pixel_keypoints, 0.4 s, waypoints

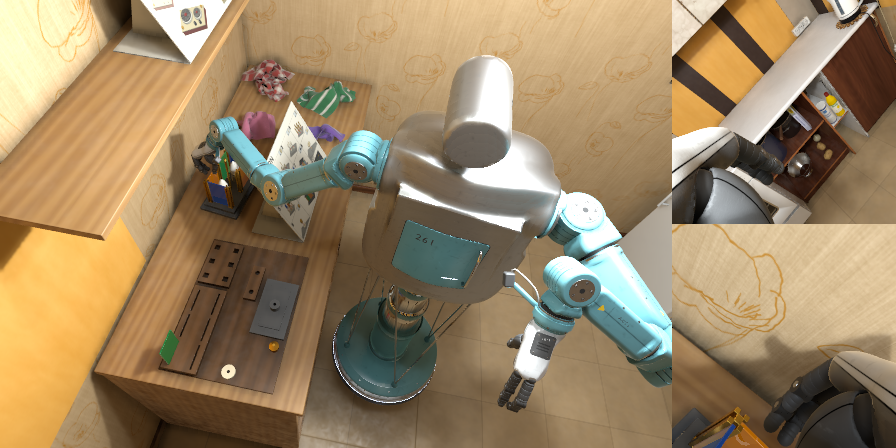R -435 -185 1455, 5 58 82, -96 -20 20, 14, tips 15 31 124, 24 60 125, 6 61 125. L 330 282 806, -7 57 82, 33 -76 56, 96, tips 15 12 123, 21 -106 124, 4 -106 125. Base. Camera 1271, 7 -57 -82

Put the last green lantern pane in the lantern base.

R361398441378439444366435446t500499500i500504500m500504500 L699688500673677500667764500 B500500500
